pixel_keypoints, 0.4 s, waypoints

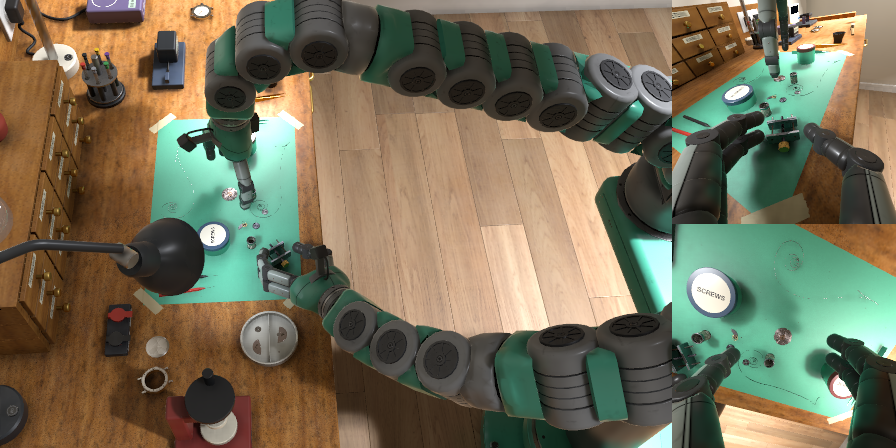R -177 -82 1229, -12 54 84, -47 -77 43, 96, tips 0 -58 146, 12 55 147, -12 55 147. L -85 50 1186, -55 -43 71, 83 -30 47, 43, tips 0 31 146, 12 -29 146, -12 -29 146. Camera 1951, 3 -54 -84

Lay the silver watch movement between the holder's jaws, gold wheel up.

R392366510405465513382405505t500510499i500482490m500482490 L487599500461537498432553502t500493499i500505500m500505500
